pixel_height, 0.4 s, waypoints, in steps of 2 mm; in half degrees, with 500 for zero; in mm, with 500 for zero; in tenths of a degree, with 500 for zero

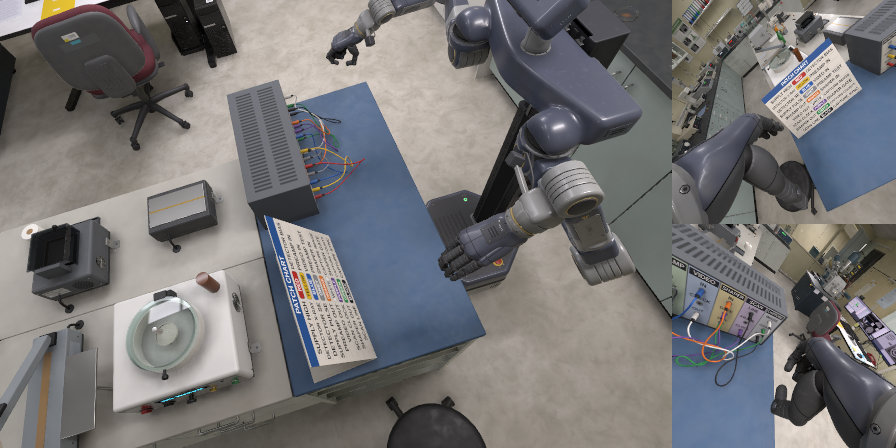R -91 912 1106, -14 99 2, -99 -14 9, 12, tips 17 28 106, 18 66 107, 6 43 74, -10 40 66, -21 39 60. L 186 734 296, 0 100 0, 97 0 26, 96, tips 15 12 123, 21 -106 124, 4 -106 125, -13 -107 122, -28 -104 102. Base. Camera 1994, -11 88 46, 99 12 0

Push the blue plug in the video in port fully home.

R342064541500500500501t500500500i500500500m500500499r500500500l500501499 L470252630500500500500 B500500500
